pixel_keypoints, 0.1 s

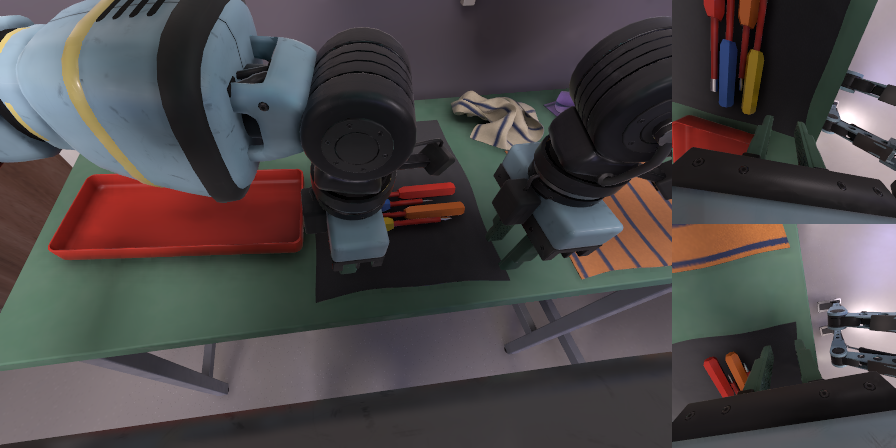R 210 29 374, 1 57 82, 12 82 -56, 31. L 12 33 371, -2 52 86, 13 85 -51, 31. Base. Head -7 56. Camera 380, 0 -56 -83

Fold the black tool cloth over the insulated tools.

R703458555644522539660573542 L513480535511591516505537520 B500500500
